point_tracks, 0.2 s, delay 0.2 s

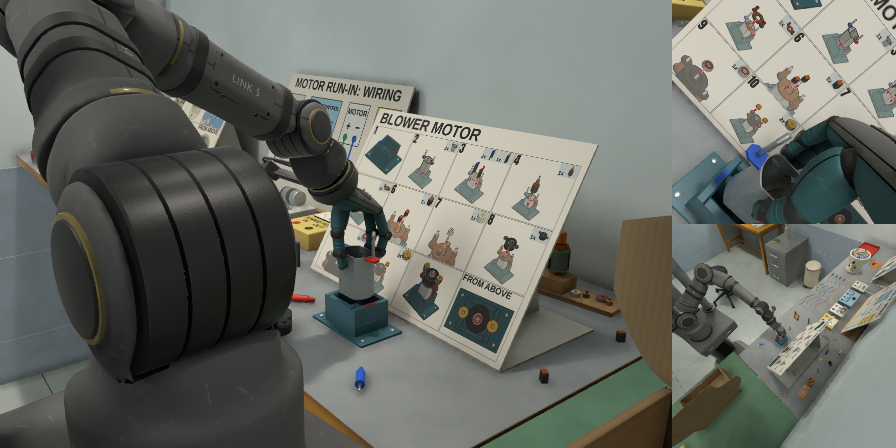R 29 45 873, -1 95 31, 78 -19 59, 33, tips 12 15 105, 17 60 105, 3 61 105. Base. Camera 411, -1 -95 -30
0: (358.0, 170.3, 0.836)
1: (341.3, 260.3, 0.858)
2: (370.8, 251.7, 0.889)
3: (0.012, 0.015, 0.105)
4: (0.017, 0.060, 0.105)
5: (0.003, 0.061, 0.105)
base: (0.000, 0.000, 0.000)

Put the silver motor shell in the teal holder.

0: (356.9, 170.6, 0.837)
1: (344.9, 259.0, 0.864)
2: (366.6, 253.1, 0.886)
3: (0.014, 0.032, 0.101)
4: (0.017, 0.049, 0.103)
5: (0.003, 0.055, 0.104)
